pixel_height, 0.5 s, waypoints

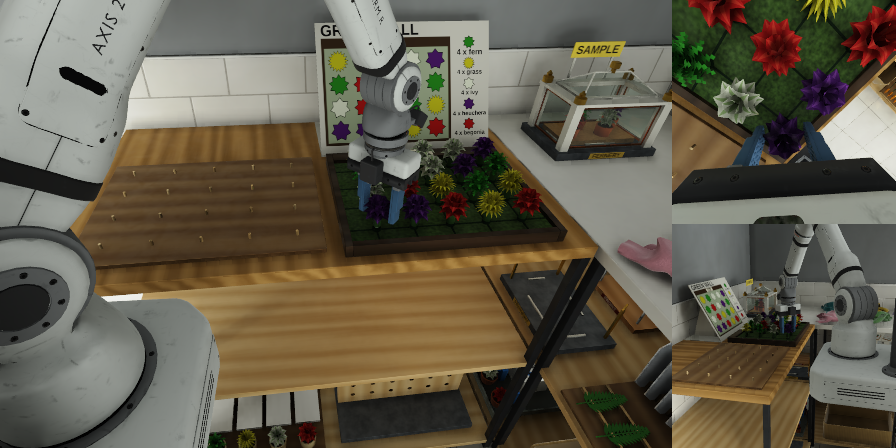R 82 435 592, 0 100 0, 79 0 -61, 51. Base. Camera 499, 1 62 78, 100 -2 0

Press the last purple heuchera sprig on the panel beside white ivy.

R378211057500500500489 B500500500
